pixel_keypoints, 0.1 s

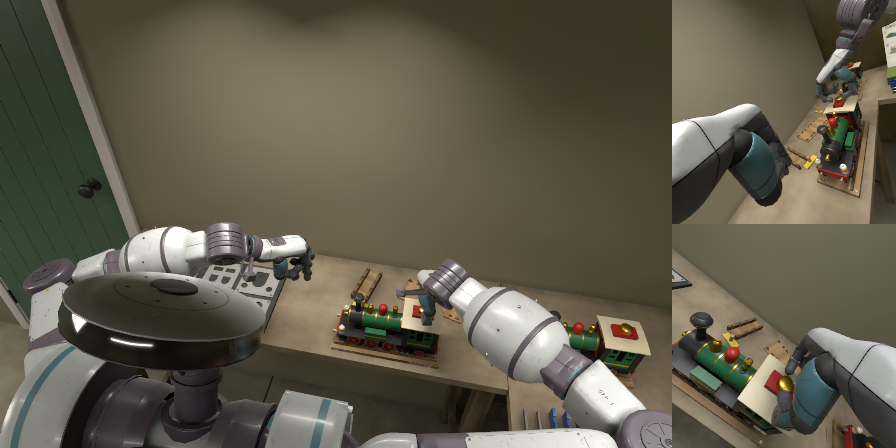R 233 227 1214, 1 78 63, 10 -63 77, 17, tips 24 32 133, 26 84 135, 9 55 92. L -82 135 1225, 32 66 68, -79 59 -19, 0, tips 30 -55 100, 26 -59 153, 8 -54 93. Base. Camera 1115, 1 -77 -64

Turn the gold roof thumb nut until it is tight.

R593579501590636499584617503t500500500i500500500m500500500 L451532500t500499500i500500500m500500500 B500500500
